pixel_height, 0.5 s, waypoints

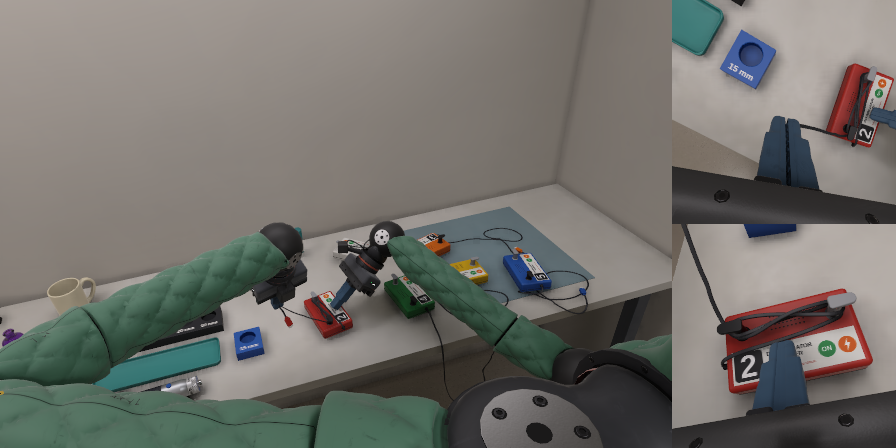R -65 802 879, -66 70 -29, -41 -1 91, 0. L -183 674 755, -19 93 33, 85 -2 53, 1. Camera 845, -4 54 84, 100 8 0

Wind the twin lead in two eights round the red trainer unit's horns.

R336305035500499499500 L286278200500500500499
